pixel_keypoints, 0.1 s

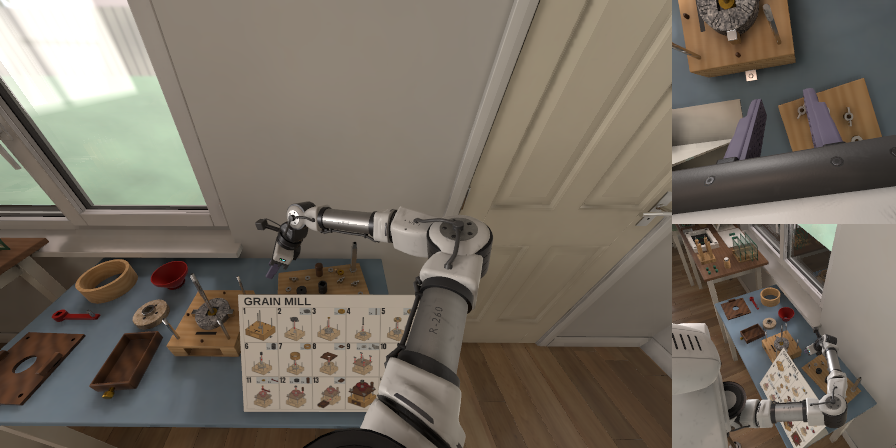R -195 136 712, -50 71 50, -5 -60 80, 38. Base. Camera 720, 0 -80 -60

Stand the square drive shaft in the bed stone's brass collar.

R466511525452562527454543525 B500500500
